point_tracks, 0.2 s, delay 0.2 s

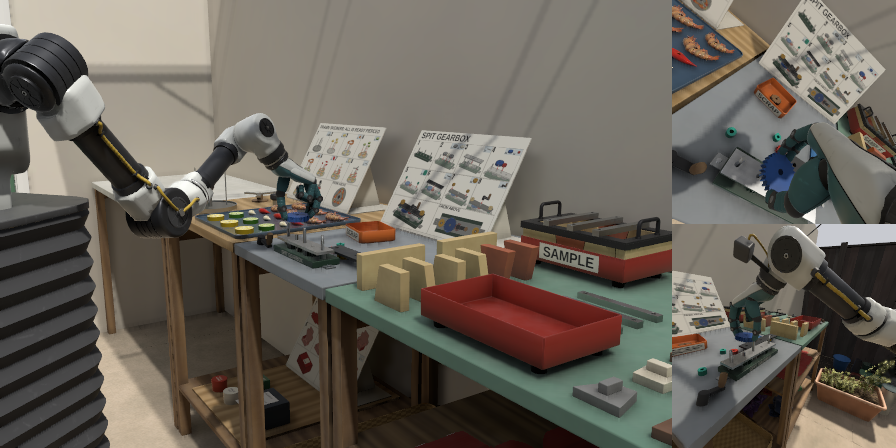R -90 -25 1545, 1 98 20, 87 -11 47, 46, tips 15 14 125, 23 75 125, 7 75 125, -10 41 57, -21 41 52. Base. Camera 386, -1 -98 -20
0: (295.4, 161.5, 1.521)
1: (284.0, 213.7, 1.529)
2: (309.3, 210.8, 1.560)
3: (0.015, 0.014, 0.125)
4: (0.023, 0.075, 0.125)
5: (0.007, 0.075, 0.125)
6: (-0.010, 0.041, 0.057)
7: (-0.021, 0.041, 0.052)
base: (0.000, 0.000, 0.000)

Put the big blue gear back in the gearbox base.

0: (294.3, 173.4, 1.533)
1: (285.9, 224.8, 1.544)
2: (305.3, 222.3, 1.570)
3: (0.016, 0.027, 0.123)
4: (0.023, 0.070, 0.124)
5: (0.007, 0.069, 0.123)
6: (-0.010, 0.043, 0.056)
7: (-0.021, 0.042, 0.051)
